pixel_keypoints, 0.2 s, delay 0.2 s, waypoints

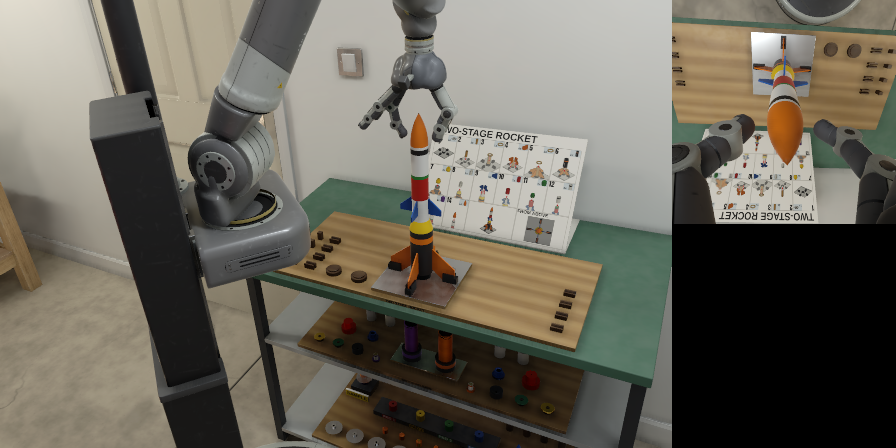R 184 -206 1326, 8 86 51, -87 -20 46, 59, tips 0 -42 176, 30 123 159, 0 40 178, -30 123 158. Base. Camera 912, -9 -86 -50

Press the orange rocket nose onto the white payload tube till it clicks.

R579232466599319464561313469t500494500i500502498m500505500r500501499 B500500500
